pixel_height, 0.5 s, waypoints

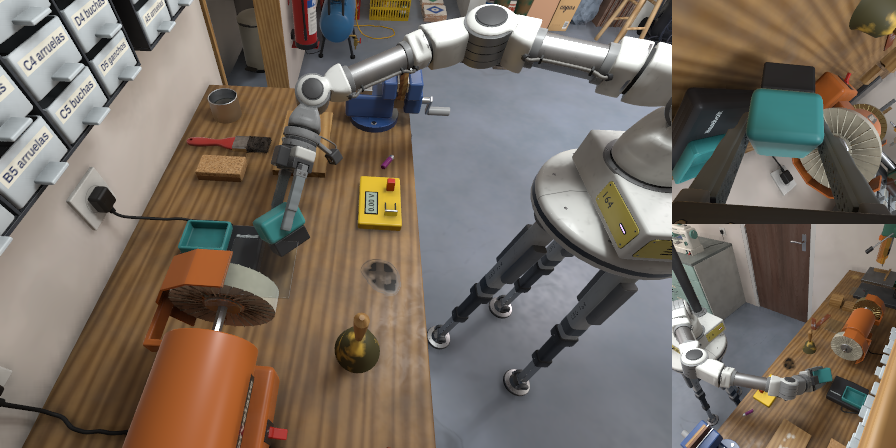R -105 523 396, -25 58 -78, 49 -62 -62, 60. Camera 627, 0 80 60, 100 0 0

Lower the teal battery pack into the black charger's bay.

R255204149528530513485
